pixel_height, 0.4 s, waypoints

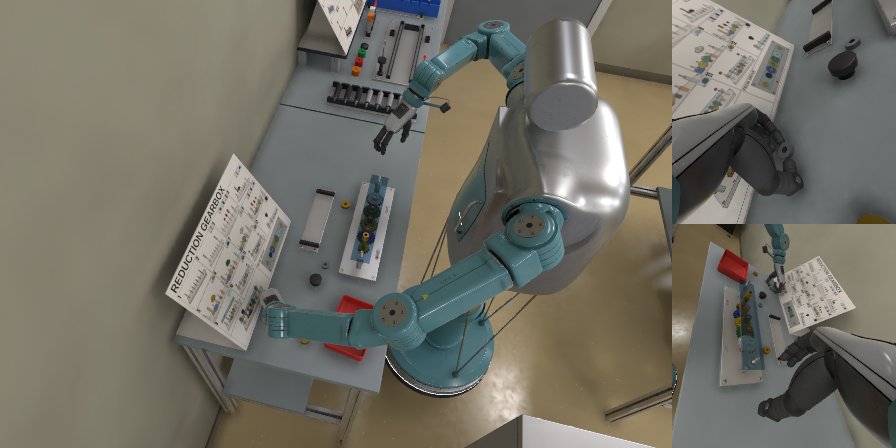R 221 1001 980, -1 100 0, -80 0 -59, 68, tips 15 5 125, 21 88 125, 4 88 126. L -105 1184 506, 0 100 0, 45 0 -89, 15, tips 17 -25 106, 18 -66 107, 6 -44 74. Base. Camera 1180, 4 82 56, 100 -5 0

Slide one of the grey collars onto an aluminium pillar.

R392143178500500500501t500500500i500500500m500500500 L275313000500500500491t500494500i500508500m500500501 B500500500
